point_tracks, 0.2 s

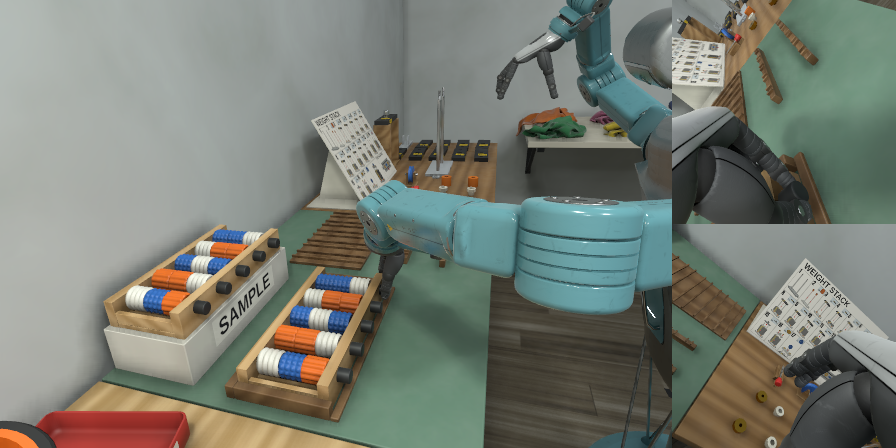R 455 -310 1036, 7 92 37, -88 -12 46, 96, tips 15 -12 123, 21 106 124, 4 106 125. L 91 116 793, -9 90 43, -20 40 -89, 5, tips 16 -33 124, 15 -61 125, 6 -45 63. Base. Camera 447, -7 -93 -37
0: (531.0, 38.4, 0.991)
1: (552.8, 92.6, 1.009)
2: (500.2, 93.3, 1.062)
3: (0.015, -0.012, 0.123)
4: (0.021, 0.106, 0.124)
5: (0.004, 0.106, 0.125)
10: (394.5, 227.9, 0.742)
11: (383.9, 290.4, 0.782)
12: (385.3, 283.0, 0.805)
13: (0.016, -0.033, 0.124)
14: (0.015, -0.061, 0.125)
15: (0.006, -0.045, 0.063)
base: (0.000, 0.000, 0.000)

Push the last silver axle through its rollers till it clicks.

0: (530.8, 38.5, 0.991)
1: (552.6, 92.7, 1.009)
2: (500.0, 93.4, 1.063)
10: (389.4, 227.1, 0.744)
11: (378.9, 288.6, 0.787)
12: (380.1, 282.8, 0.805)
13: (0.018, -0.068, 0.107)
14: (0.022, -0.026, 0.106)
15: (0.006, -0.045, 0.064)
